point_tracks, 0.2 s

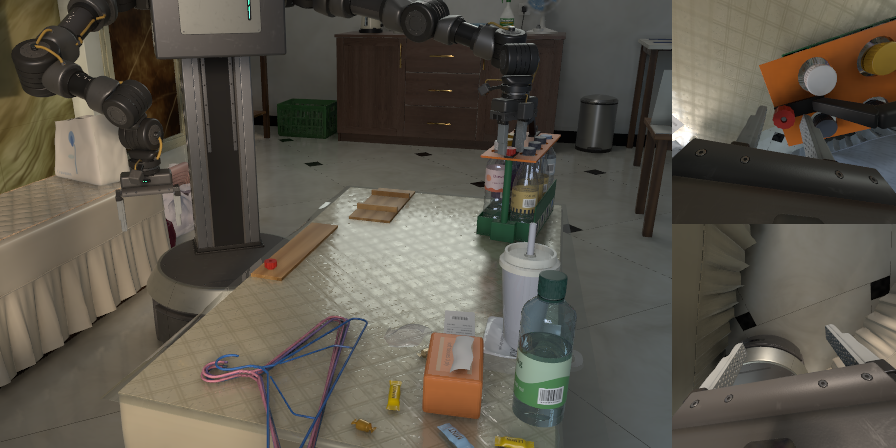R -427 -3 1454, 1 94 34, -96 11 -26, 110. L 423 -183 1515, 1 94 34, 85 -19 50, 48. Base. Camera 584, -1 -94 -34
0: (144.8, 171.5, 1.413)
1: (179.5, 218.7, 1.471)
2: (121.4, 224.7, 1.436)
10: (514.2, 97.0, 1.474)
11: (519.7, 145.4, 1.532)
12: (499.9, 148.9, 1.498)
base: (0.000, 0.000, 0.000)

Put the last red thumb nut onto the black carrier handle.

0: (144.8, 171.4, 1.413)
1: (179.5, 218.5, 1.471)
2: (121.4, 224.5, 1.436)
10: (513.4, 87.2, 1.461)
11: (519.0, 136.1, 1.519)
12: (501.0, 140.1, 1.481)
